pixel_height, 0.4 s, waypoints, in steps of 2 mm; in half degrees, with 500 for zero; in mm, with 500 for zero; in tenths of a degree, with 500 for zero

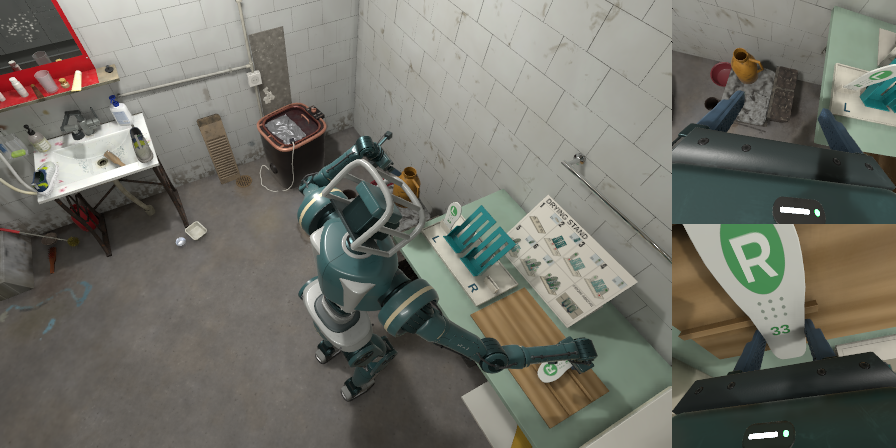R 831 1437 392, 28 95 13, -43 0 90, 53. L 227 1203 1114, 57 77 28, 44 0 -90, 104. Base. Camera 2292, 0 83 56, 100 0 0

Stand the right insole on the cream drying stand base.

R567346459483472491490 L390163544 B500500500
